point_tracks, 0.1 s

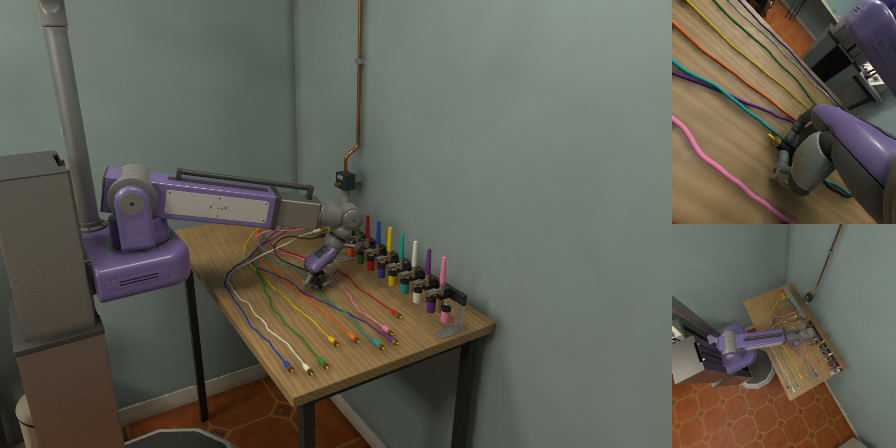R -42 190 1551, 6 89 45, -89 25 -37, 0, tips 17 36 104, 18 65 103, 6 36 87, -9 31 78, -18 32 70. Base. Camera 742, 0 -93 -36
0: (317.5, 252.8, 1.497)
1: (323.5, 287.4, 1.555)
2: (317.3, 289.4, 1.548)
3: (0.017, 0.036, 0.104)
4: (0.018, 0.065, 0.103)
5: (0.006, 0.036, 0.087)
6: (-0.009, 0.031, 0.078)
7: (-0.018, 0.032, 0.070)
base: (0.000, 0.000, 0.000)

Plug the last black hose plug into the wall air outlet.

0: (317.8, 254.4, 1.497)
1: (324.0, 288.8, 1.555)
2: (317.8, 290.9, 1.548)
3: (0.018, 0.042, 0.100)
4: (0.019, 0.058, 0.101)
5: (0.006, 0.034, 0.083)
6: (-0.009, 0.030, 0.074)
7: (-0.017, 0.032, 0.067)
